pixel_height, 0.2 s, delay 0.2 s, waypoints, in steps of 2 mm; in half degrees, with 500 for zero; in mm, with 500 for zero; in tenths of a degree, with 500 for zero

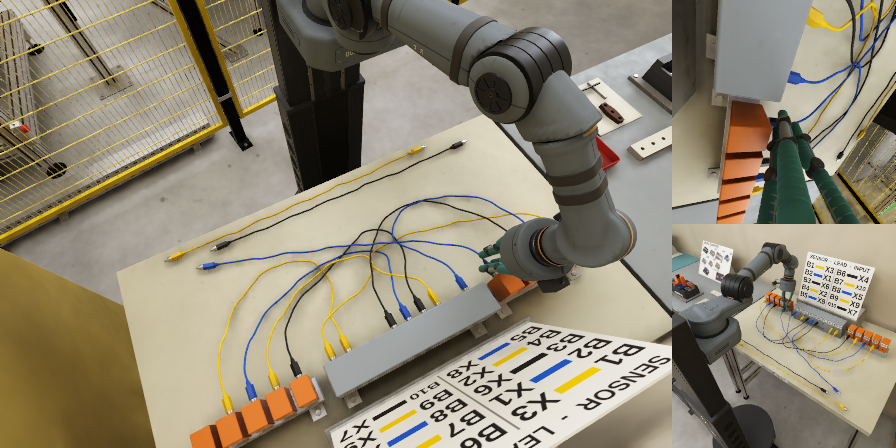R 295 750 283, -12 96 25, -99 -14 5, 19. Base. Camera 1683, -3 89 45, 100 4 0

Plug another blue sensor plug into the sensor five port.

R486260467499500499491 B500500500
